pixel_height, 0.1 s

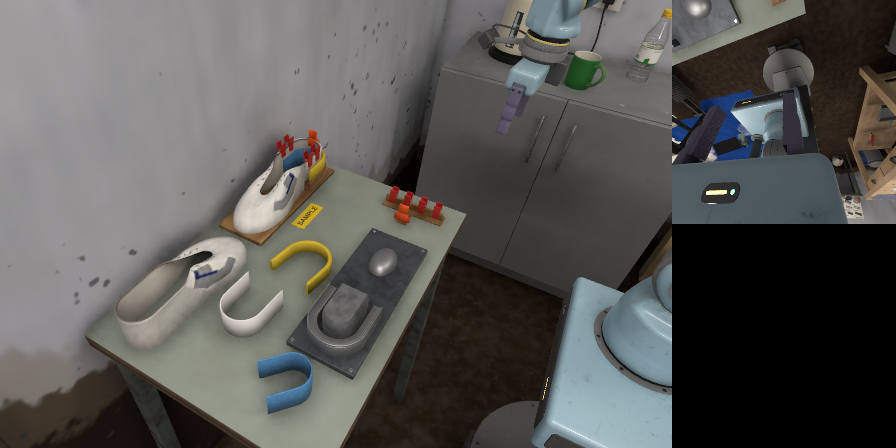R 319 356 694, -6 100 -1, 56 5 83, 72. Camera 638, 3 67 74, 100 -5 0

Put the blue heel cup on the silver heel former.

hold
